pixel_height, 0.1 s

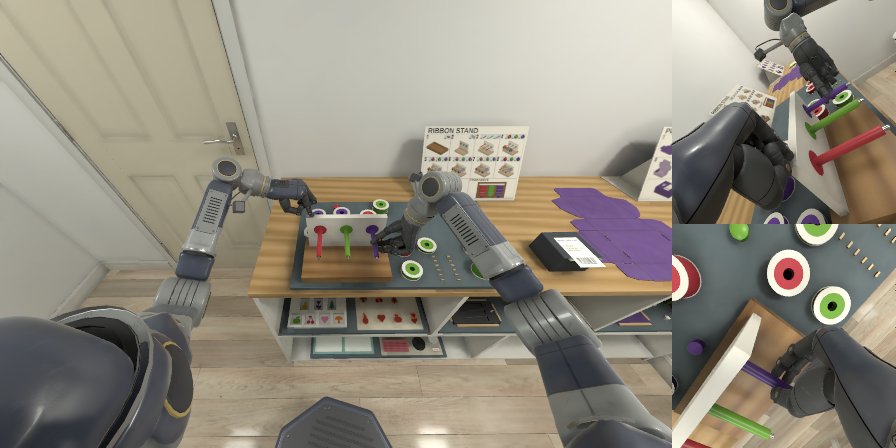R 120 499 416, -83 56 1, 56 83 -1, 8, tips 14 34 125, 24 57 126, 6 58 125, -10 43 56, -22 42 51. L -78 444 483, 44 90 5, -89 44 -9, 0, tips 21 -44 80, 17 -51 125, 6 -44 74, -10 -40 66, -22 -39 60. Base. Head 14 45. Camera 629, 0 71 70, 100 0 0

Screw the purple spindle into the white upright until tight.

R377242128500501517492t503522492i498488495m500490495r500500500l501500500 L309216171499500502500t500499501i500501499m500500500r500500500l500500500 B500500500
